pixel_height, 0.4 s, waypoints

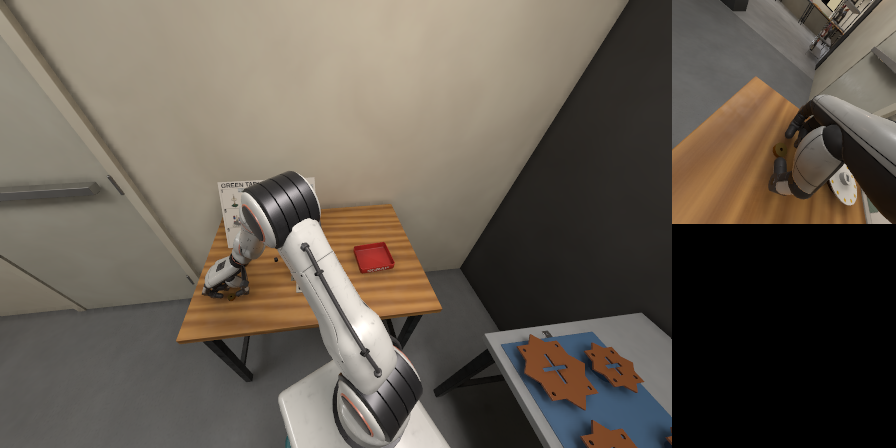R -402 789 441, 0 100 0, -99 0 -13, 26, tips 24 34 155, 23 100 157, 9 62 105, -14 58 92, -30 56 82. Camera 797, 0 68 73, 100 0 0

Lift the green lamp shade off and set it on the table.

R223275135500500500495t500502499i500498500m500500500r500499502l501499503
